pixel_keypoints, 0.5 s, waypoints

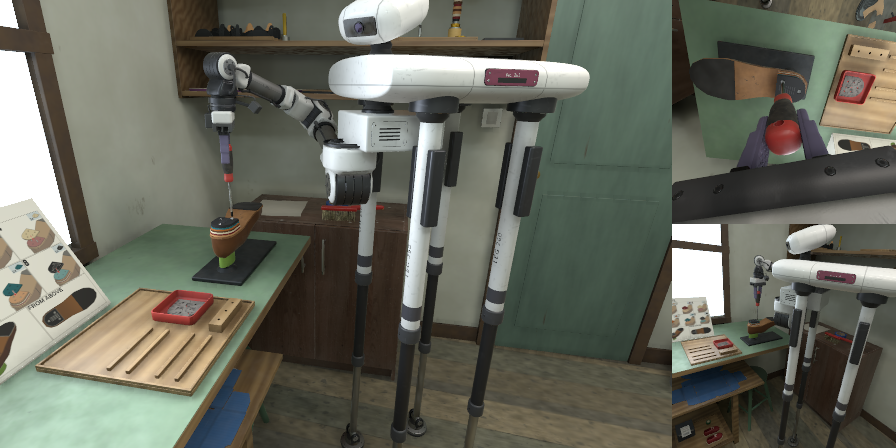R -294 -178 1000, -4 94 35, 19 35 -92, 31. Base. Camera 521, 2 -94 -35

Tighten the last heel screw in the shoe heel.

R387335502396402498384405511 B500500500
